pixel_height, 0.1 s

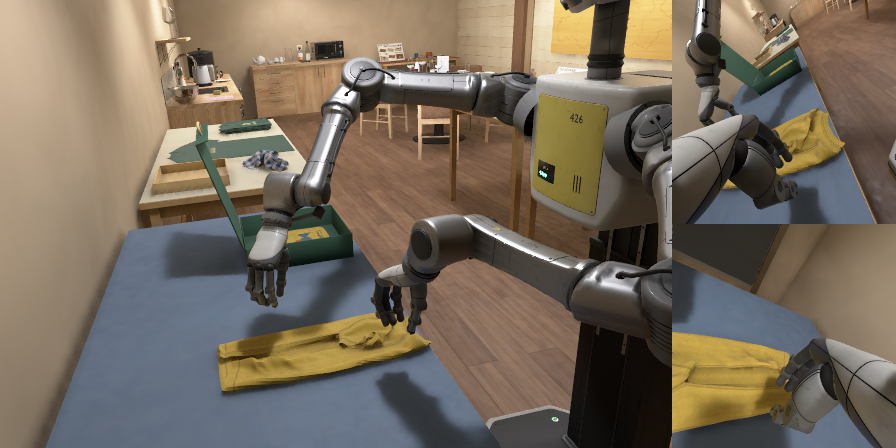R -167 540 993, -1 100 0, -37 -1 -93, 26, tips 15 30 134, 24 72 135, 6 72 135, -11 72 132. L 93 532 850, -1 100 0, 54 1 -84, 26, tips 15 -29 134, 25 -72 136, 6 -72 135, -11 -72 131. Base. Camera 649, -2 36 93, 100 7 0

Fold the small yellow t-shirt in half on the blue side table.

R271299101500500499501t500500500i500500500m500500500 L398324112500500499501t500500500i499500500m500500500r500500500 B501500500
